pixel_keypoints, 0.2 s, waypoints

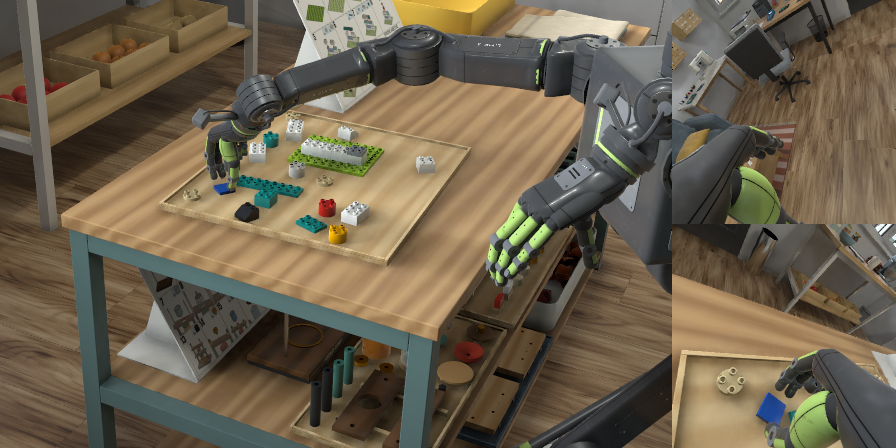R -206 -85 1939, -5 87 49, -53 -44 73, 36, tips 15 22 124, 24 73 125, 7 73 125, -10 41 62, -22 39 59. L 240 45 1215, -4 87 49, 98 -6 19, 96, tips 15 12 123, 21 -106 124, 4 -106 125, -13 -107 122, -28 -104 102. Base. Camera 912, 4 -87 -49

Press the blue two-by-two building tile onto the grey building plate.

R388331497395430496381411498t500500500i500499500m500499500r499500501l500500501 L720418500751552500658561500 B500500500
